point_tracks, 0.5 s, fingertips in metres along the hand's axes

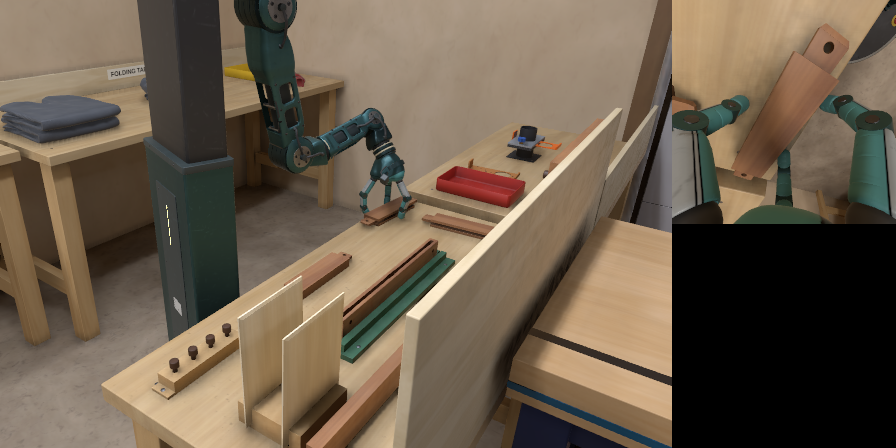R 138 -43 1556, -2 91 42, -76 -29 58, 91, tips 0 -54 152, 47 27 153, -47 27 152. Base. Camera 1422, 3 -90 -43
0: (386.8, 167.0, 1.505)
1: (400.5, 213.2, 1.523)
2: (368.3, 202.2, 1.588)
3 thumb: (0.000, -0.054, 0.152)
4 index: (0.047, 0.027, 0.153)
5 middle: (-0.047, 0.027, 0.152)
base: (0.000, 0.000, 0.000)

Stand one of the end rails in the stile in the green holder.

0: (386.8, 167.0, 1.505)
1: (398.1, 212.3, 1.528)
2: (370.5, 202.9, 1.583)
3 thumb: (0.000, -0.045, 0.152)
4 index: (0.040, 0.023, 0.153)
5 middle: (-0.039, 0.023, 0.152)
